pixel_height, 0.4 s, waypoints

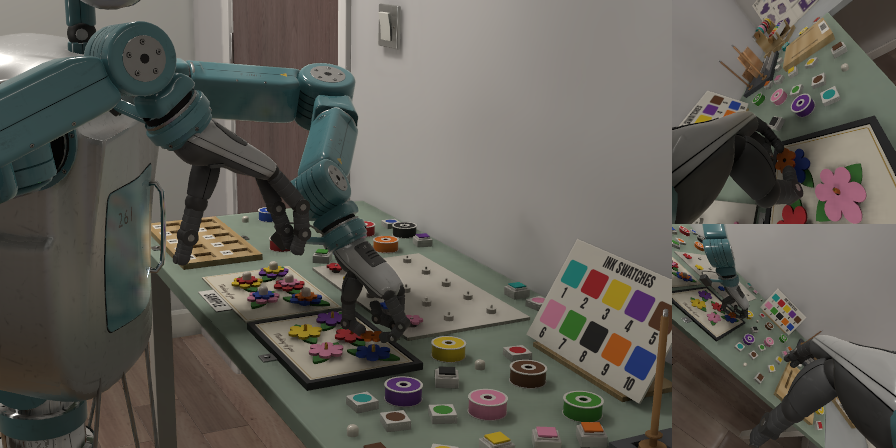R -98 301 993, 0 100 0, 91 0 41, 96, tips 15 -12 123, 21 106 124, 4 106 125. L 53 532 1310, 0 100 0, -81 0 59, 13, tips 17 -26 107, 17 -65 108, 6 -44 70. Base. Camera 564, 0 27 96, 100 0 0

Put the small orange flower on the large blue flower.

R238245263 L374343027500499500498t500499500i500502499m500500501 B500500500
